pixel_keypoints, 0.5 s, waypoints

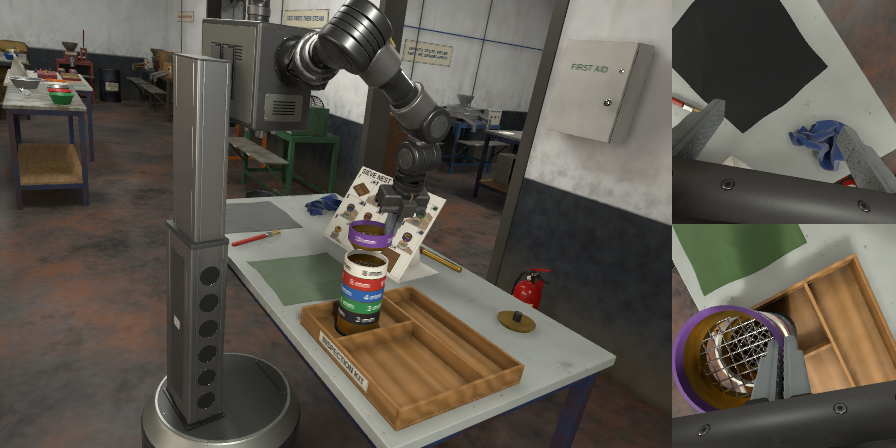R 129 17 1130, -21 76 61, 95 1 31, 3. L -280 -367 1902, -12 94 33, 38 -27 88, 110. Base. Camera 654, 12 -93 -34

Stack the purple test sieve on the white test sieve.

R566467509547526509554525507 L432317500 B500500500
